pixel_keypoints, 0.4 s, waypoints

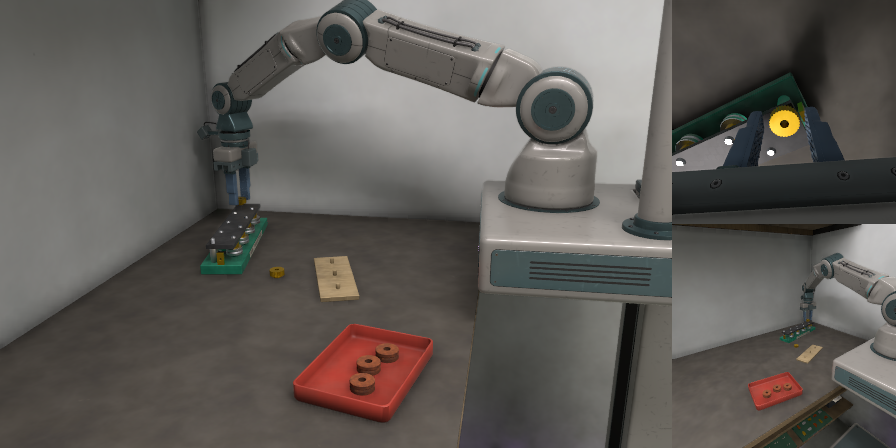R -221 -62 1434, 3 95 31, 42 -30 86, 38. Base. Camera 1252, -3 -95 -31

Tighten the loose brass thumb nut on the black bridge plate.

R399382500408463501399455500
